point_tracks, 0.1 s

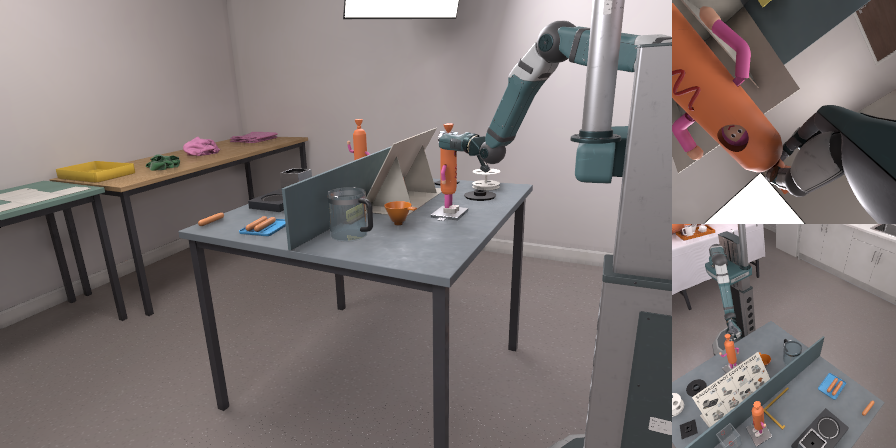R 387 -309 1656, 12 -51 85, -99 2 15, 3, tips 15 33 124, 16 58 125, 7 45 63. Base. Camera 536, -7 -95 -31
0: (450.6, 146.1, 1.554)
1: (451.1, 133.0, 1.655)
2: (444.1, 133.3, 1.658)
3: (0.015, 0.033, 0.124)
4: (0.016, 0.058, 0.125)
5: (0.007, 0.045, 0.063)
base: (0.000, 0.000, 0.000)

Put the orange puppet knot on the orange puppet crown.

0: (450.6, 146.1, 1.554)
1: (450.6, 133.0, 1.655)
2: (444.6, 133.3, 1.658)
3: (0.015, 0.032, 0.124)
4: (0.016, 0.059, 0.125)
5: (0.007, 0.044, 0.063)
